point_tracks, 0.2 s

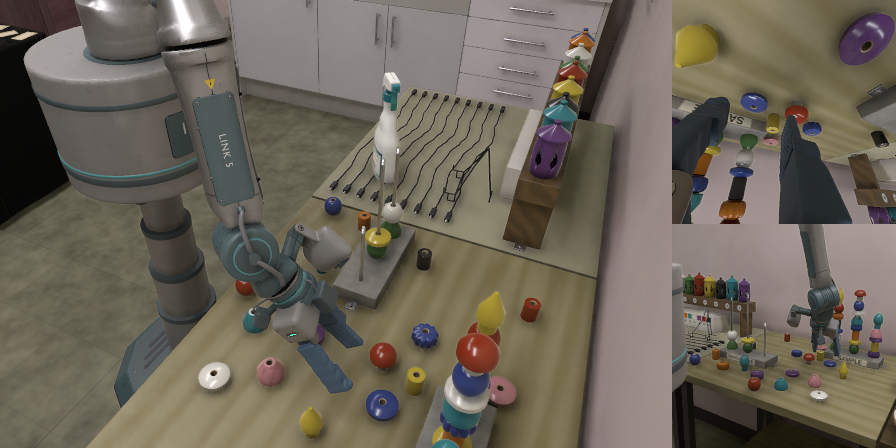R 23 187 795, 57 64 51, 18 -71 68, 65. Base. Camera 731, 0 -78 -62
0: (303.1, 299.8, 0.733)
1: (344.9, 367.3, 0.766)
2: (353.8, 320.0, 0.824)
base: (0.000, 0.000, 0.000)

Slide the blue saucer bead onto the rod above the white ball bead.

0: (314.4, 317.3, 0.724)
1: (357.5, 385.8, 0.753)
2: (363.2, 337.8, 0.814)
